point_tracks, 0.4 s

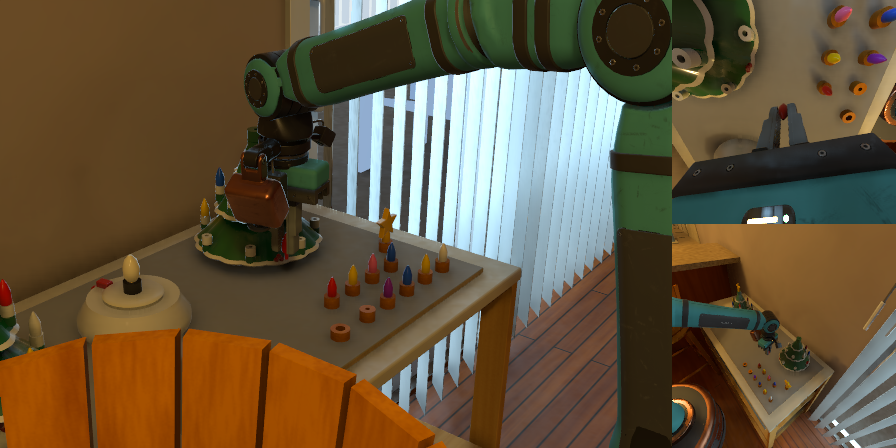R -70 26 1248, -2 92 40, 92 17 -36, 12. Camera 613, 2 -92 -40
0: (283.8, 159.1, 1.200)
1: (274.1, 239.6, 1.253)
2: (294.8, 243.7, 1.242)

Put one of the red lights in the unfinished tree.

0: (247.0, 145.2, 1.259)
1: (239.8, 222.7, 1.312)
2: (257.4, 226.3, 1.302)
